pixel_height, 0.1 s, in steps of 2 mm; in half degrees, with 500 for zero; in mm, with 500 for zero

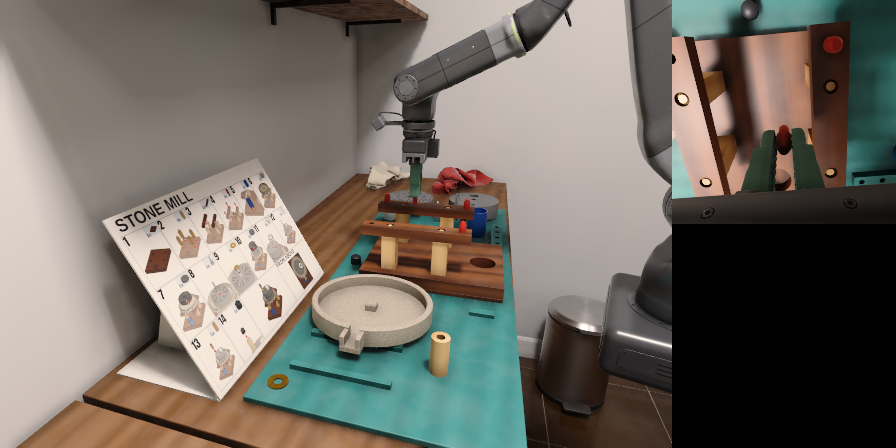R 171 267 920, 1 100 1, 32 -1 95, 13. Camera 1258, -1 35 94, 100 2 0

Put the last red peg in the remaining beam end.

R396193496500500501487
